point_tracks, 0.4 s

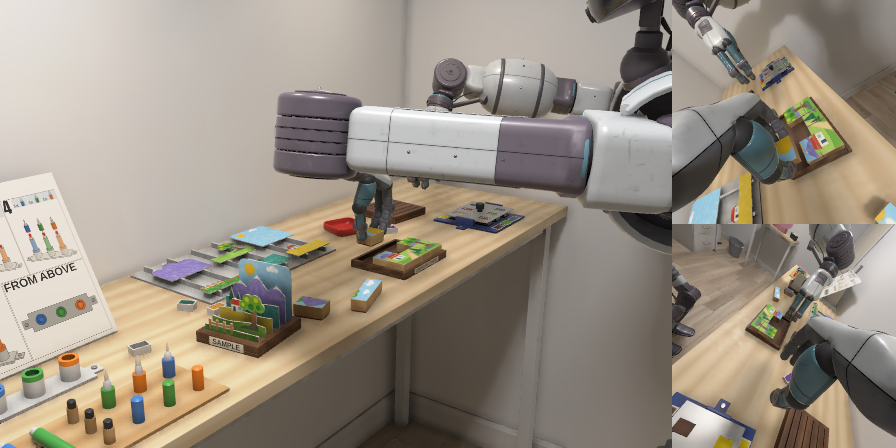R 228 -113 1818, -1 95 30, -58 24 -78, 59, tips 21 18 154, 30 97 155, 5 97 155. L 75 11 1600, 0 96 30, -59 24 -77, 44, tips 21 -25 153, 30 -89 154, 6 -90 154. Base. Camera 571, 0 -95 -30
0: (431.3, 127.0, 1.783)
1: (437.0, 173.2, 1.849)
2: (421.1, 179.4, 1.788)
3: (0.021, 0.018, 0.154)
4: (0.030, 0.097, 0.155)
5: (0.005, 0.097, 0.155)
10: (371.4, 173.0, 1.564)
11: (361.9, 231.7, 1.575)
12: (378.5, 224.4, 1.624)
13: (0.021, -0.025, 0.153)
14: (0.030, -0.089, 0.154)
15: (0.006, -0.090, 0.154)
base: (0.000, 0.000, 0.000)

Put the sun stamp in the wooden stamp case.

0: (431.4, 127.0, 1.782)
1: (437.1, 173.3, 1.848)
2: (421.1, 179.5, 1.787)
10: (371.7, 179.9, 1.569)
11: (364.3, 237.5, 1.586)
12: (377.4, 231.7, 1.624)
13: (0.022, -0.037, 0.151)
14: (0.030, -0.081, 0.153)
15: (0.006, -0.086, 0.153)
